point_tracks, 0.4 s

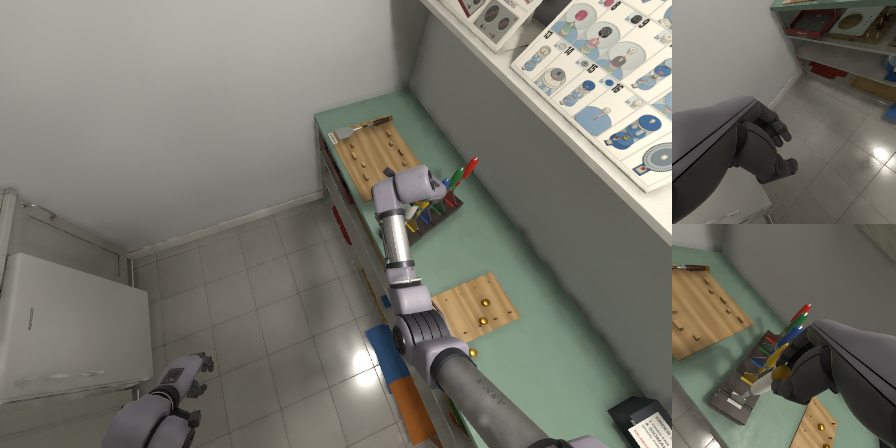R 243 -72 780, -1 44 90, 77 -58 29, 17, tips 15 31 124, 22 62 125, 5 63 125, -12 42 56, -28 40 51. L -339 399 672, 3 62 79, 7 78 -62, 26, tips 15 -26 124, 22 -68 126, 5 -68 126, -11 -40 66, -27 -38 59. Base. Camera 993, 0 -44 -90
0: (429.2, 174.8, 0.672)
1: (411.6, 202.3, 0.775)
2: (419.9, 195.6, 0.785)
3: (0.015, 0.031, 0.124)
4: (0.022, 0.062, 0.125)
5: (0.005, 0.063, 0.125)
6: (-0.012, 0.042, 0.056)
7: (-0.028, 0.040, 0.051)
10: (181.6, 368.7, 0.578)
11: (202.2, 387.3, 0.658)
12: (206.5, 366.7, 0.687)
13: (0.015, -0.026, 0.124)
14: (0.022, -0.068, 0.126)
15: (0.005, -0.068, 0.126)
16: (-0.011, -0.040, 0.066)
17: (-0.027, -0.038, 0.059)
base: (0.000, 0.000, 0.000)

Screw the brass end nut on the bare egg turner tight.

0: (429.2, 174.3, 0.673)
1: (412.4, 198.0, 0.781)
2: (419.9, 199.1, 0.780)
3: (0.017, 0.045, 0.120)
4: (0.021, 0.055, 0.123)
5: (0.005, 0.058, 0.123)
7: (-0.027, 0.040, 0.051)
10: (181.6, 368.7, 0.578)
11: (202.2, 387.3, 0.658)
12: (206.6, 366.6, 0.687)
14: (0.023, -0.068, 0.126)
16: (-0.012, -0.040, 0.065)
